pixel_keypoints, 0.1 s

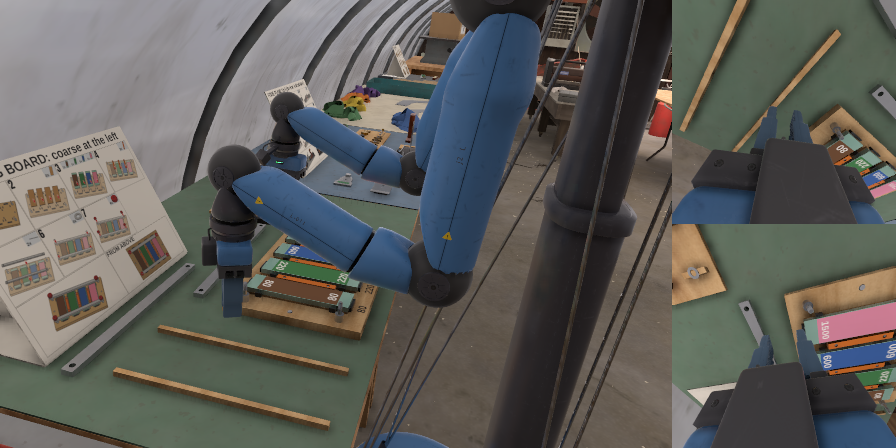R -130 -48 1230, -10 92 38, 95 20 -23, 36. L -167 128 831, -10 92 39, -26 -40 88, 22. Base. Camera 530, 9 -92 -38

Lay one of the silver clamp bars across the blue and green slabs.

R449395500435465500456472500 L398515500395608500398628500 B490504458
